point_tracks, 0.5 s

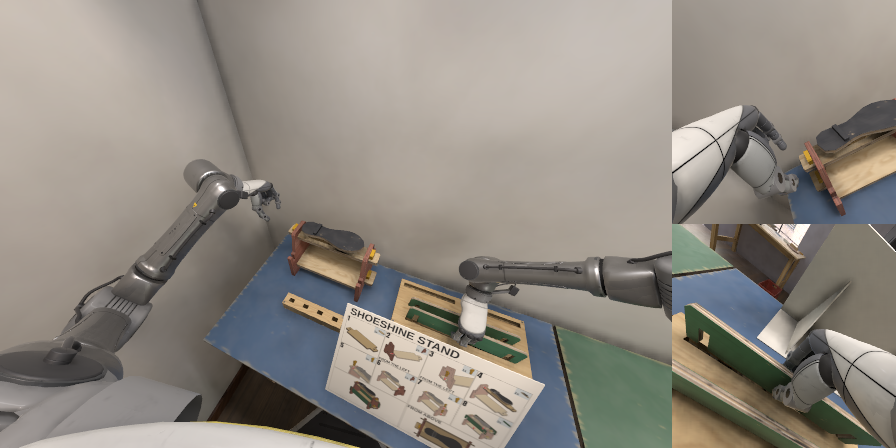R 398 349 702, 0 70 71, -40 65 -64, 4, tips 16 38 134, 24 57 136, 6 58 135, -11 57 132. L -208 -42 733, 22 69 69, -40 71 -58, 25, tips 14 -22 134, 16 -80 136, 7 -47 80, -11 -43 71. Base. Camera 804, 0 -70 -71
0: (479.5, 319.1, 0.617)
1: (462.2, 330.7, 0.710)
2: (461.9, 338.1, 0.694)
3: (0.016, 0.038, 0.134)
4: (0.024, 0.057, 0.136)
5: (0.006, 0.058, 0.135)
6: (-0.011, 0.057, 0.132)
10: (254.3, 180.2, 0.651)
11: (267.6, 215.1, 0.720)
12: (275.4, 205.7, 0.747)
13: (0.014, -0.022, 0.134)
14: (0.016, -0.080, 0.136)
15: (0.007, -0.047, 0.080)
16: (-0.011, -0.043, 0.071)
base: (0.000, 0.000, 0.000)

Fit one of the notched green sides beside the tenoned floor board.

0: (484.6, 314.8, 0.597)
1: (466.0, 328.0, 0.689)
2: (465.8, 334.3, 0.676)
3: (0.016, 0.062, 0.125)
4: (0.022, 0.043, 0.130)
5: (0.006, 0.053, 0.132)
6: (-0.011, 0.052, 0.130)
10: (254.2, 180.3, 0.650)
11: (267.5, 215.1, 0.720)
12: (275.4, 205.7, 0.746)
13: (0.014, -0.021, 0.134)
